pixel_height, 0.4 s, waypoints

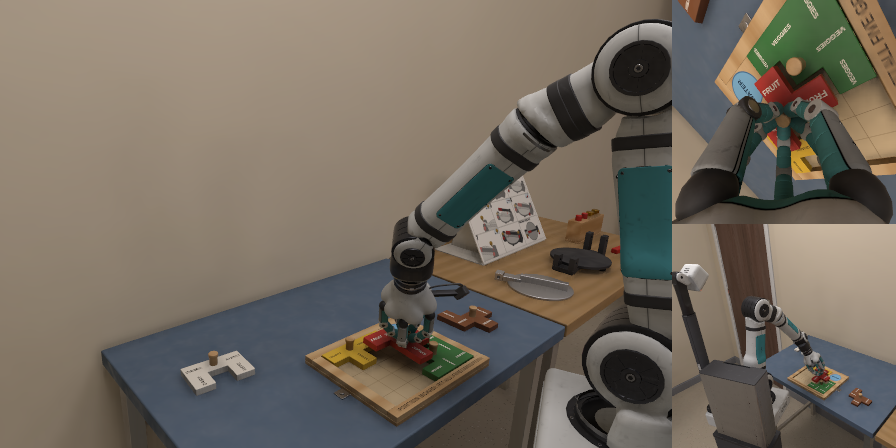R 156 495 885, 7 91 40, -79 30 -54, 12, tips 0 -14 146, 13 -4 146, 8 12 146, -8 11 146, -14 -4 146. Base. Camera 561, 1 29 96, 100 -3 0

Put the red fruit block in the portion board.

R405334062500499501488t499518488i477508484m485479483r513480484l518505489 B500500500
